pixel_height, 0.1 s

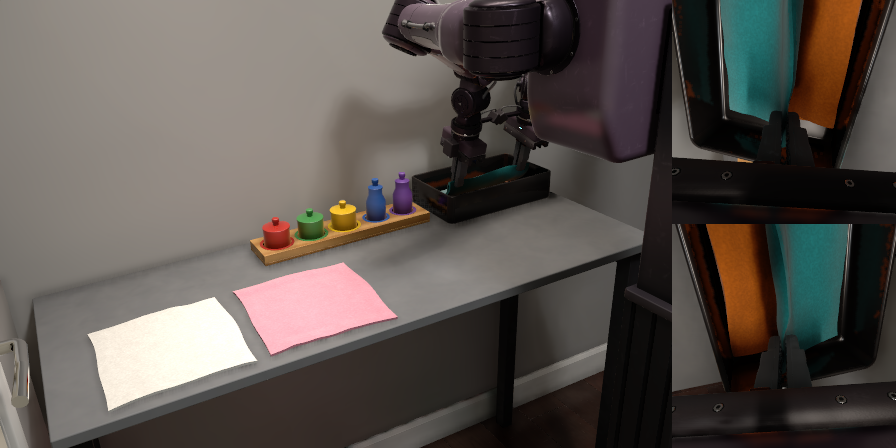R 416 566 1563, -10 97 20, -43 -22 87, 4. L 250 567 1481, -10 98 20, 44 22 -87, 4. Base. Camera 646, -3 41 91, 100 7 0

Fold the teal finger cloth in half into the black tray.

R519169066496500498499 L457185066496500498499 B500500500
